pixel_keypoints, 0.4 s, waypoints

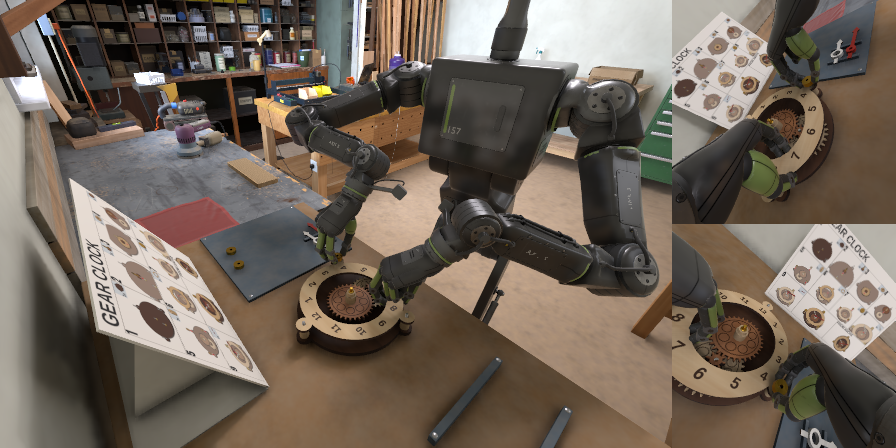R 4 71 724, -1 84 54, -77 34 -54, 17, tips 15 31 124, 24 63 125, 6 63 124, -10 43 56, -22 42 51. L 119 149 633, -4 84 54, 100 6 -2, 26, tips 15 -27 125, 23 -67 125, 6 -68 125, -10 -43 56, -22 -42 51. Base. Camera 1362, 2 -84 -54

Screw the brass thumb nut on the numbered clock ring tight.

R502478496506544486496546510t502511497i499495498m500495498r500499501l500500500 L566538500564609500550608500t502484496i499509498m500508498r500500500l500500500 B500500500
